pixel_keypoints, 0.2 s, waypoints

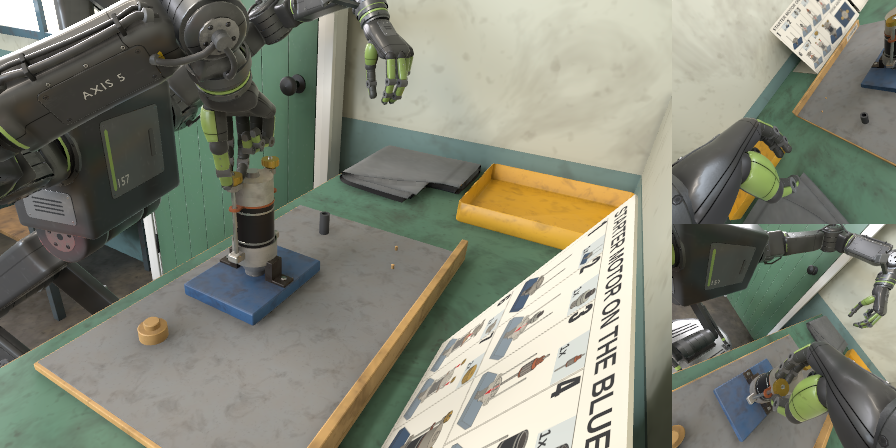R -136 -65 599, -5 89 45, 7 -45 89, 21, tips 15 30 124, 24 65 126, 7 67 125, -10 40 66, -21 39 60. L 90 -260 929, -5 89 46, -56 -41 72, 33, tips 15 -23 125, 24 -70 125, 6 -71 125, -10 -40 66, -22 -39 59. Base. Camera 427, 5 -89 -46

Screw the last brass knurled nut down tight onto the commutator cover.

R389281499387431503401418495t500502500i500501500m500502500l501500500 L550209499537303497551310502t500500500i500500500m500500500r500499499l500500499 B500500500
